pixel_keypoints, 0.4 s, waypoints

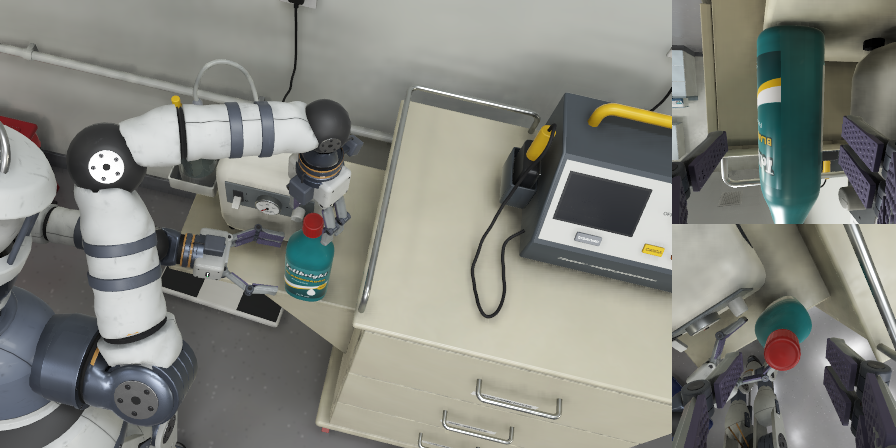R -36 -14 980, -9 49 86, 73 63 -28, 71. L -116 76 1138, 96 17 20, 5 -86 50, 95. Camera 1132, 9 -50 -86

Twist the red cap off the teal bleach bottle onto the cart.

R481436525461468525493525520 L401550514
